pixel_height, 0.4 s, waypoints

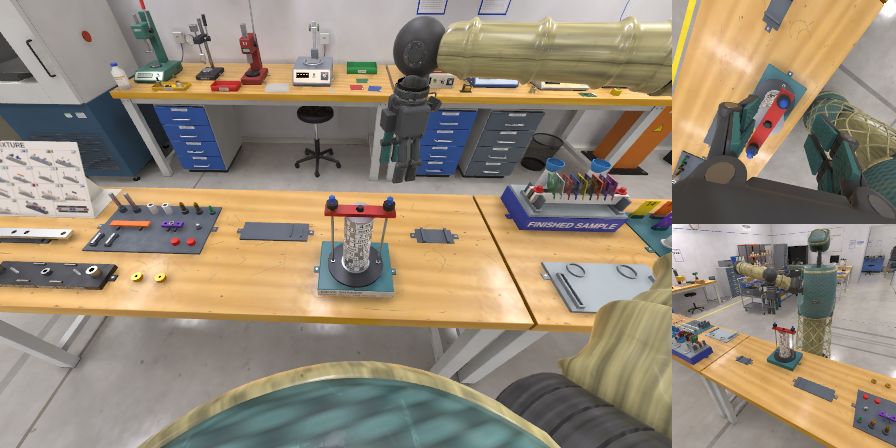R 140 350 522, 0 100 -1, 23 -1 -97, 69. Base. Head -15 46. Camera 781, 0 72 69, 100 0 0

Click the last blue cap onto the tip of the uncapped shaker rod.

R396165431500500500499 B500500500
